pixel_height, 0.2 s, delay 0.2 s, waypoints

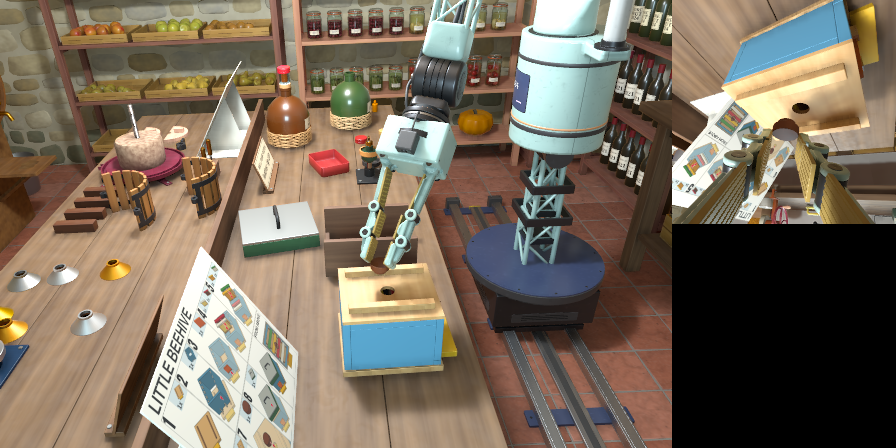R 58 510 774, -36 69 -63, 87 1 -50, 32. Base. Camera 706, -2 50 86, 100 4 0

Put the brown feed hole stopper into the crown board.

R388265173500500499492 B500501500
